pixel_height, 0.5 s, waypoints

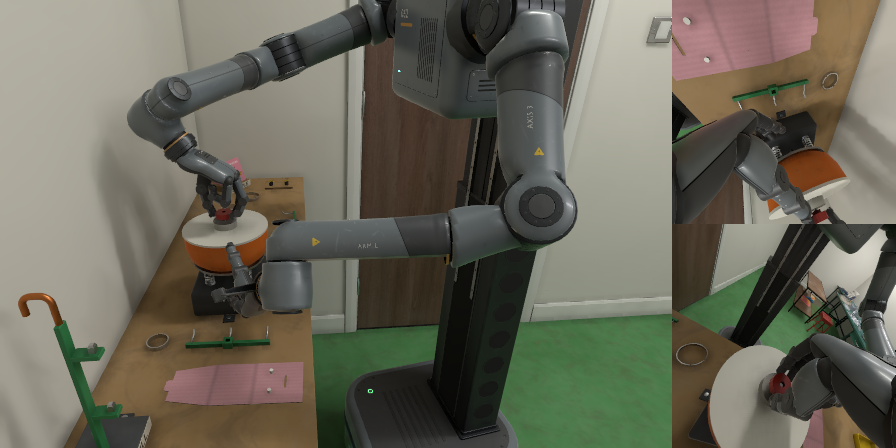R -230 368 806, 0 100 0, 100 0 -7, 28, tips 17 23 124, 25 68 125, 6 68 124, -13 42 57. L -189 446 684, -53 -10 84, 1 -99 -11, 96, tips 17 13 122, 29 -106 123, 6 -107 125, -18 -107 121. Base. Camera 579, 0 44 90, 100 0 0

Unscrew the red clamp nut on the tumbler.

R223210210500605500514t500493500i501508499m500506500r500498505 L234275133500499500500t500500500m500500500r500500500 B500500500
